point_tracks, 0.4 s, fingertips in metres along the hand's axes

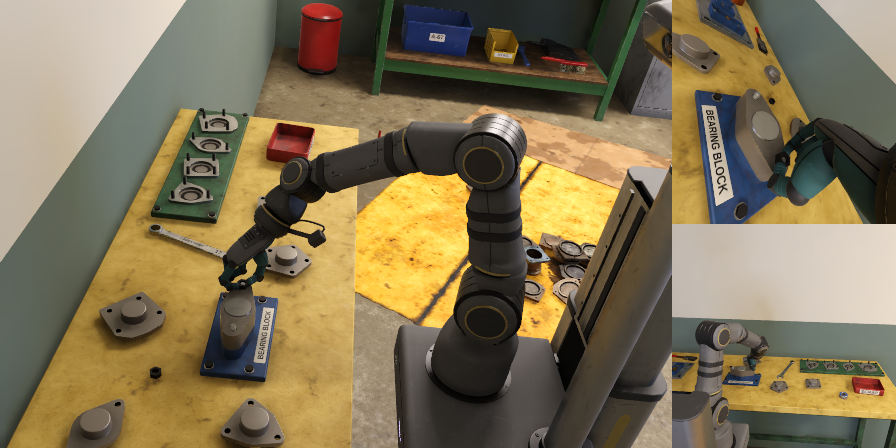R -160 108 1146, -13 81 58, -86 20 -48, 4, tips 15 28 89, 15 51 91, 5 38 53. Base. Camera 836, 11 -81 -58
0: (244.9, 230.0, 1.077)
1: (247.7, 284.6, 1.152)
2: (234.7, 288.1, 1.141)
3 thumb: (0.015, 0.028, 0.089)
4 index: (0.015, 0.051, 0.091)
5 middle: (0.005, 0.038, 0.053)
base: (0.000, 0.000, 0.000)

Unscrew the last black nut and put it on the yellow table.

0: (242.6, 228.8, 1.078)
1: (241.4, 283.0, 1.152)
2: (239.4, 290.4, 1.136)
3 thumb: (0.017, 0.041, 0.082)
4 index: (0.018, 0.035, 0.082)
